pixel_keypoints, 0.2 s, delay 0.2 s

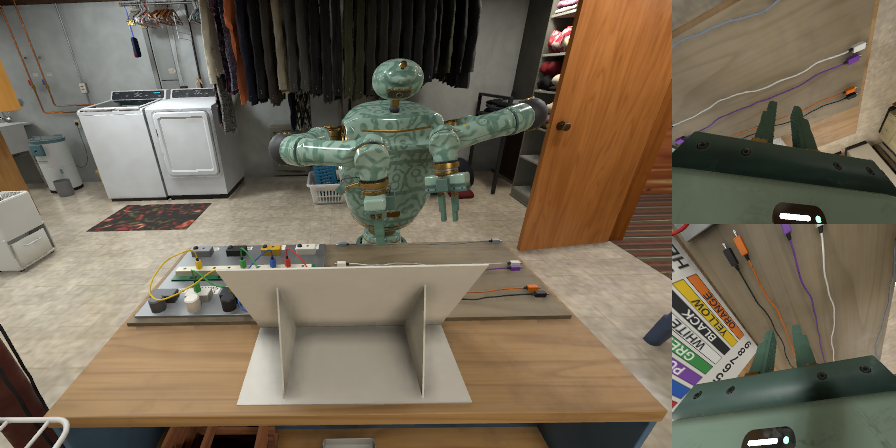R 112 34 794, 16 91 38, 17 -40 90, 24. L 322 -20 895, 13 98 17, 79 0 -61, 21. Base. Camera 537, -3 -90 -43

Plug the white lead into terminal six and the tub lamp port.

R543459558527524565528515555 L622446476641502490630500503
